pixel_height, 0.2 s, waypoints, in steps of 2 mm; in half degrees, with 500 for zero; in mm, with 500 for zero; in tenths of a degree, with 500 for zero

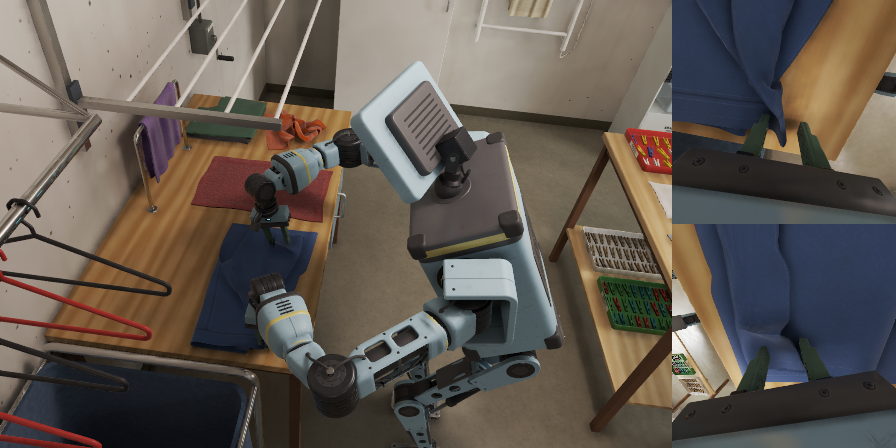R -107 1184 1168, 25 97 -4, -96 26 12, 42. L -104 1190 801, -1 100 -1, 99 1 -12, 40. Base. Camera 1994, 4 69 73, 100 -6 0

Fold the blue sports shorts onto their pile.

R282239405500500500493 L268340402500500500494
